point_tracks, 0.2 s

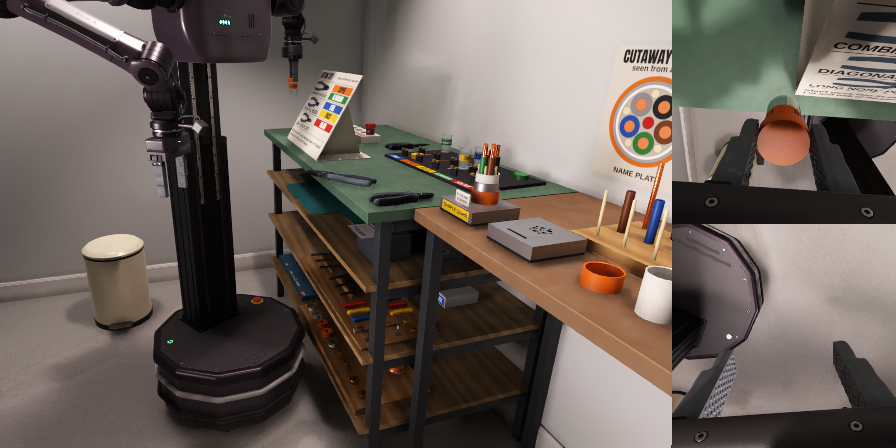R -380 -87 1083, -2 94 35, -20 34 -92, 75. L -165 -571 1816, -2 94 35, 31 34 -89, 39. Base. Camera 1187, 2 -94 -35
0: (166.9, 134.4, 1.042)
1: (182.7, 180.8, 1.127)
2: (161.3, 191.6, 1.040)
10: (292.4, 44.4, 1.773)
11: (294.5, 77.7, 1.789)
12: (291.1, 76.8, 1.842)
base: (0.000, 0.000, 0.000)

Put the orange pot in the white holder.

0: (166.8, 134.6, 1.041)
1: (182.7, 181.0, 1.127)
2: (161.3, 191.8, 1.039)
10: (294.4, 45.6, 1.785)
11: (296.3, 78.6, 1.806)
12: (293.3, 77.8, 1.849)
